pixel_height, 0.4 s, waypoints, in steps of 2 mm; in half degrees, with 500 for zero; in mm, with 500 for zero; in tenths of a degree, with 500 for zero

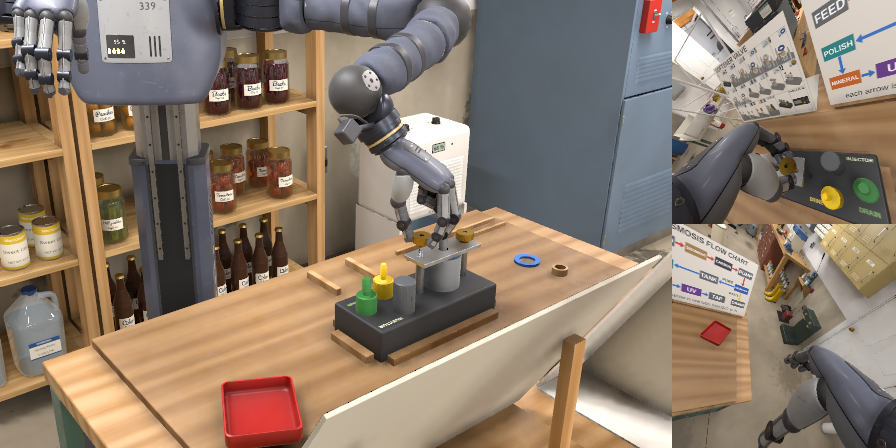R -340 221 990, 0 100 0, 4 0 -100, 96, tips 15 -12 123, 21 106 124, 4 106 125, -13 107 122, -28 104 102. L 123 449 998, 0 100 0, -96 0 29, 18, tips 15 -30 124, 24 -62 126, 7 -62 125, -10 -42 57, -22 -42 51. Base. Camera 1445, 0 40 92, 100 0 0

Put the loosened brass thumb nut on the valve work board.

R070073612t500500500 L412218500500526500486t502481494i498510497m500508497r500500500l501501500 B500500500
